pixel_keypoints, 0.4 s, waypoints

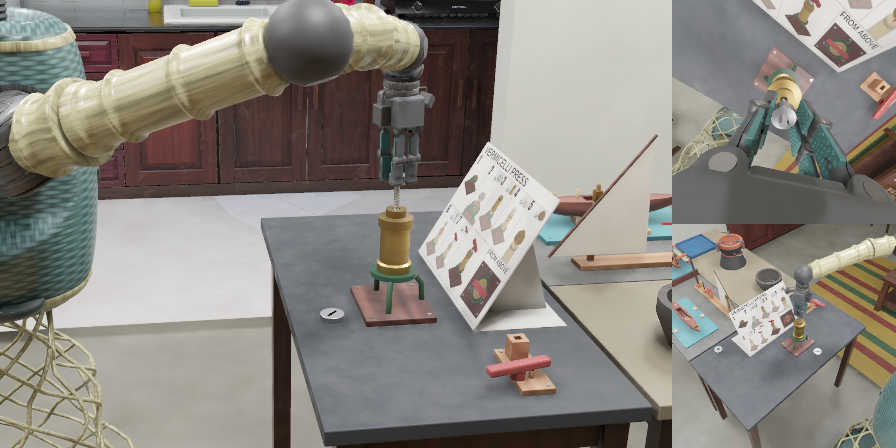R 114 -95 1791, -1 94 34, 47 31 -83, 28. Camera 791, 2 -94 -34

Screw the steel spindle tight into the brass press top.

R563328500563419498557428502
